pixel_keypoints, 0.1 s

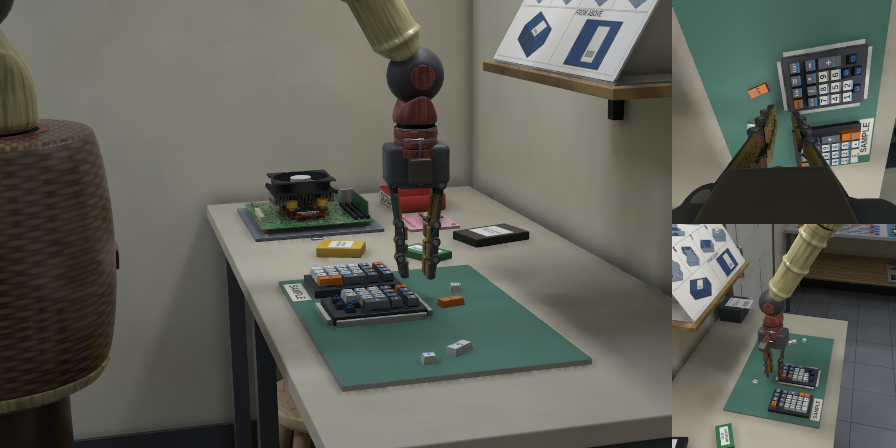R 119 58 1597, 2 98 22, -99 4 -10, 24. Base. Camera 483, -3 -97 -23

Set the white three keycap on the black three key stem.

R605442517620558516592560518 B500500500
